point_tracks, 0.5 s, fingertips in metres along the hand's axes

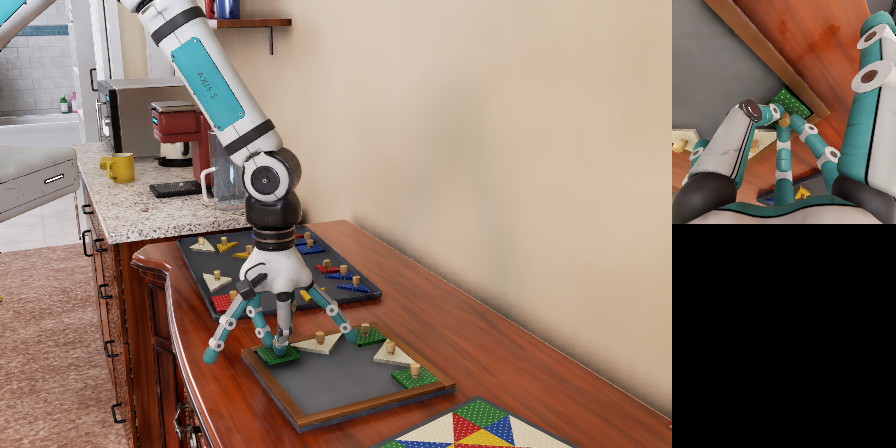R -86 173 1064, 1 96 28, -30 -26 92, 10, tips 0 -13 147, 104 -34 137, 8 10 147, -8 10 147, -104 -34 136. Camera 499, -1 -96 -28
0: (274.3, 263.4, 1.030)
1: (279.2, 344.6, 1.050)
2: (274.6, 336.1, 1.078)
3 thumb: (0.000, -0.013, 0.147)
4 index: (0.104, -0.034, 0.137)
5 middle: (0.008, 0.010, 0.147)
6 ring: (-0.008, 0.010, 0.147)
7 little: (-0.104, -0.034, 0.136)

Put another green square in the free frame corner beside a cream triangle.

0: (271.2, 266.2, 1.036)
1: (275.5, 345.4, 1.060)
2: (272.5, 339.8, 1.079)
3 thumb: (0.000, -0.010, 0.145)
4 index: (0.103, -0.034, 0.137)
5 middle: (0.006, 0.007, 0.145)
6 ring: (-0.007, 0.008, 0.146)
7 little: (-0.105, -0.034, 0.136)
